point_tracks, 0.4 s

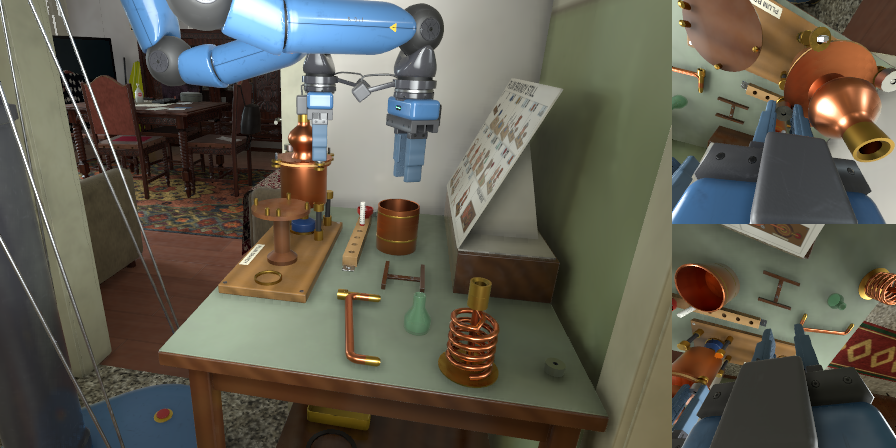R 122 -89 760, -2 94 35, 31 34 -89, 30. L -34 -146 911, -2 93 36, -5 -36 93, 24. Base. Camera 1176, 2 -94 -35
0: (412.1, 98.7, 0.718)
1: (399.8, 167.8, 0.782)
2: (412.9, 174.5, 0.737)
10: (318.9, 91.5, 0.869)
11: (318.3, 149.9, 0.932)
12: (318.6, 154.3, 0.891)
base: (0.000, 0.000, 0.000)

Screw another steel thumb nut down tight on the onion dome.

0: (411.9, 98.6, 0.718)
1: (399.6, 167.7, 0.782)
2: (412.7, 174.4, 0.737)
10: (319.0, 91.1, 0.869)
11: (318.3, 149.0, 0.939)
12: (318.7, 154.7, 0.884)
